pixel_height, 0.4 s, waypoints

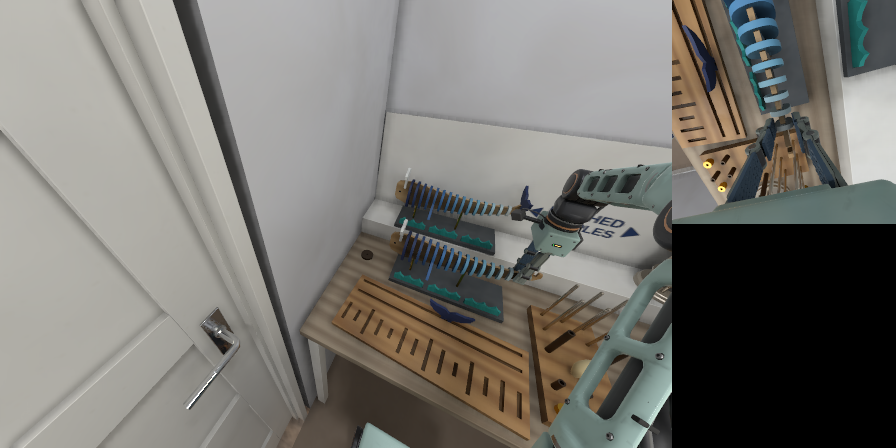R 528 535 422, 0 100 1, 45 -1 89, 30. Base. Camera 699, 0 64 77, 100 0 0

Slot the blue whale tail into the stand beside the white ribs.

R521270168500500500511 B500500500
